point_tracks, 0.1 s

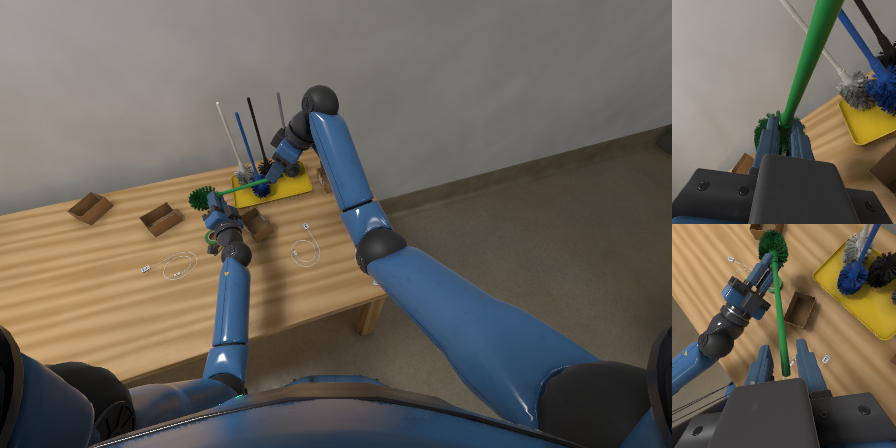R -156 -132 696, -56 48 68, 25 -68 69, 30. L -362 -78 813, -47 -72 51, 49 27 83, 15. Base. Head 0 55. Camera 1641, 0 -57 -82
0: (295.8, 140.0, 0.615)
1: (270.4, 177.4, 0.679)
2: (278.2, 166.7, 0.713)
10: (225.2, 226.1, 0.752)
11: (219.5, 199.1, 0.827)
12: (209.6, 195.1, 0.799)
base: (0.000, 0.000, 0.000)
head: (-0.002, 0.960)

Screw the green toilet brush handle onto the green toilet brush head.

0: (299.8, 150.7, 0.610)
1: (273.5, 181.6, 0.686)
2: (276.7, 165.8, 0.707)
10: (225.3, 226.1, 0.752)
11: (217.5, 198.3, 0.821)
12: (211.8, 196.0, 0.804)
head: (-0.003, 0.960)
